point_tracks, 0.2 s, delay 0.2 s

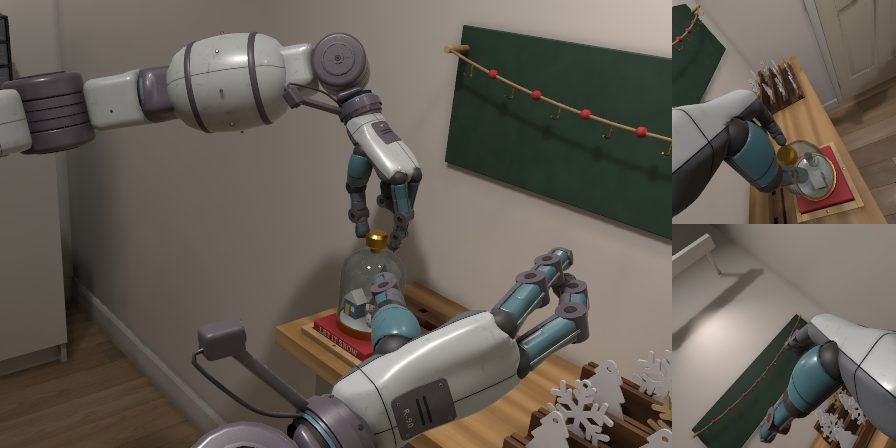R 108 47 580, 29 -43 86, 92 -11 -37, 119, tips 21 -14 152, 30 130 154, 6 130 155. L 63 12 1045, -7 94 34, -73 -28 62, 23, tips 22 -28 153, 23 -87 155, 9 -56 78. Camera 557, 8 -93 -35
0: (445.1, 370.7, 0.477)
1: (386.5, 287.2, 0.605)
2: (557.1, 273.2, 0.554)
3: (0.021, -0.014, 0.152)
4: (0.030, 0.130, 0.154)
5: (0.006, 0.130, 0.155)
10: (385.8, 151.3, 1.004)
11: (367.2, 227.0, 1.058)
12: (389.7, 235.5, 1.032)
13: (0.022, -0.028, 0.153)
14: (0.023, -0.087, 0.155)
15: (0.009, -0.056, 0.078)

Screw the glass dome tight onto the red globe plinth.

0: (444.7, 370.2, 0.477)
1: (386.2, 286.8, 0.605)
2: (556.8, 272.8, 0.554)
10: (385.3, 151.0, 1.004)
11: (363.7, 228.9, 1.049)
12: (393.2, 232.4, 1.043)
13: (0.022, -0.027, 0.153)
14: (0.022, -0.088, 0.155)
15: (0.008, -0.055, 0.091)
